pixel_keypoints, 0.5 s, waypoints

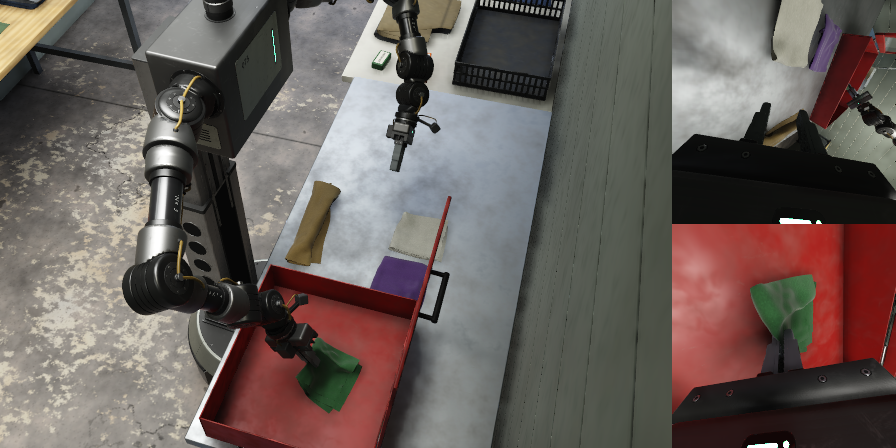R -55 324 1653, 50 67 55, 80 -12 -58, 4. L 168 -161 1981, -23 97 7, -24 1 -97, 37. Base. Camera 1545, -3 -64 -77

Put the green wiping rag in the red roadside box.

R438666524462709522471709519 L569353501557414501560416501 B500500500
